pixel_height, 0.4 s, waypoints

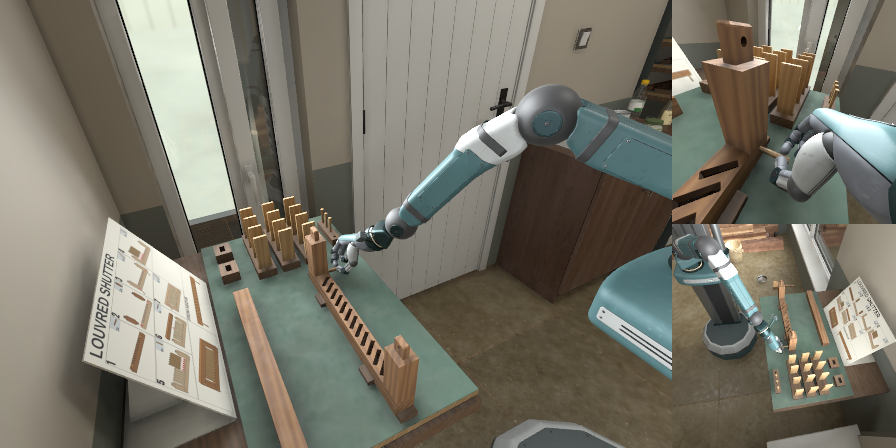R -31 613 741, -48 84 -26, -45 3 89, 0, tips 17 35 107, 19 54 108, 6 44 66. Base. Camera 649, -3 53 85, 100 5 0

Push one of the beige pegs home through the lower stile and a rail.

R333270036500500500501t500502499i500496498m500500501 B500500500
